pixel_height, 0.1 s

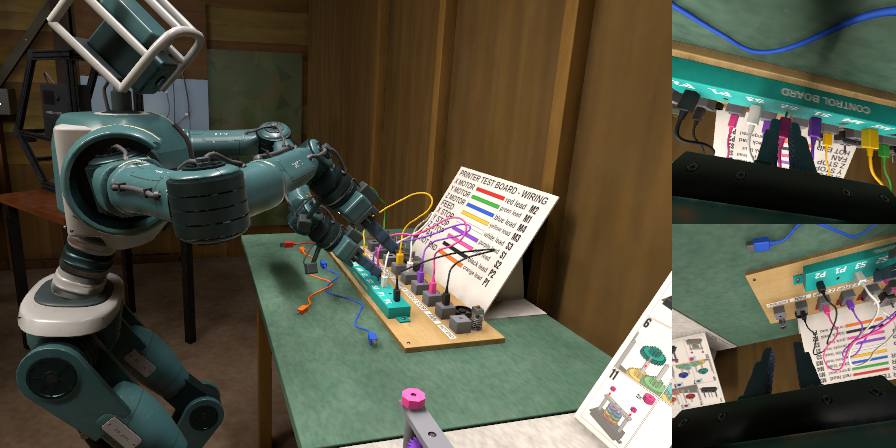R 101 268 903, 68 71 18, -26 0 97, 26. L 101 400 1124, 77 61 20, -24 0 97, 13. Base. Camera 467, 1 25 97, 100 -3 0

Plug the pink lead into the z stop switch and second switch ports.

R386241199 L374272059500500500487
